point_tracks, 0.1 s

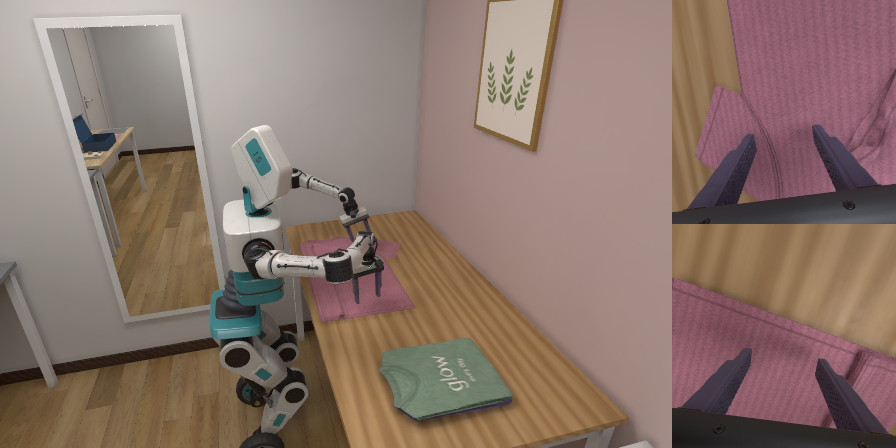R 126 290 1704, 7 89 44, -92 23 -33, 82. L 132 88 2093, 32 86 41, -92 38 -7, 73. Base. Camera 1050, -3 -90 -43
0: (365.6, 270.1, 1.651)
1: (378.0, 291.9, 1.721)
2: (355.1, 299.2, 1.687)
10: (354.6, 219.9, 2.044)
11: (353.3, 244.6, 2.090)
12: (370.7, 237.3, 2.097)
base: (0.000, 0.000, 0.000)

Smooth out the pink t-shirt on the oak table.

0: (368.7, 270.0, 1.651)
1: (380.5, 292.1, 1.720)
2: (358.6, 298.9, 1.689)
10: (357.0, 219.2, 2.048)
11: (356.9, 243.8, 2.090)
12: (372.5, 235.8, 2.105)
